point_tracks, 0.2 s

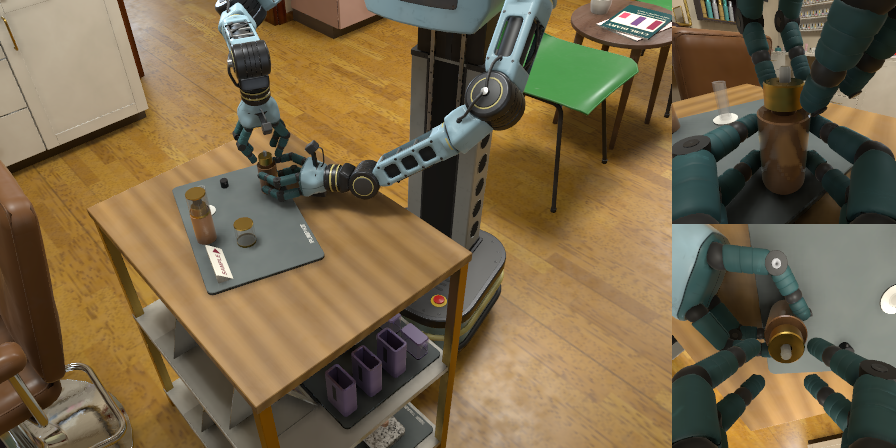R -157 -162 1347, 3 69 72, -94 26 -21, 38, tips 18 -27 131, 19 27 131, -19 26 131, -19 -26 131. L -146 -108 1369, -96 -6 28, 25 -65 72, 35, tips 19 25 131, 19 -26 131, -19 -26 131, -19 25 131. Base. Camera 1647, -5 -75 -66
0: (256.0, 102.4, 1.260)
1: (275.5, 145.4, 1.353)
2: (249.5, 151.6, 1.340)
3: (0.018, -0.027, 0.131)
4: (0.019, 0.027, 0.131)
5: (-0.019, 0.026, 0.131)
6: (-0.019, -0.026, 0.131)
10: (320.6, 176.6, 1.336)
11: (273.0, 167.0, 1.389)
12: (264.8, 181.8, 1.350)
13: (0.019, 0.025, 0.131)
14: (0.019, -0.026, 0.131)
15: (-0.019, -0.026, 0.131)
16: (-0.019, 0.025, 0.131)
base: (0.000, 0.000, 0.000)

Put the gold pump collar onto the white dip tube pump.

0: (253.5, 103.3, 1.258)
1: (265.1, 143.8, 1.359)
2: (249.9, 157.8, 1.322)
5: (-0.019, 0.027, 0.131)
6: (-0.019, -0.027, 0.131)
10: (320.6, 176.5, 1.336)
11: (271.9, 169.0, 1.384)
12: (266.0, 179.7, 1.355)
13: (0.019, 0.005, 0.124)
14: (0.019, 0.007, 0.116)
15: (-0.019, 0.007, 0.116)
16: (-0.019, -0.006, 0.117)
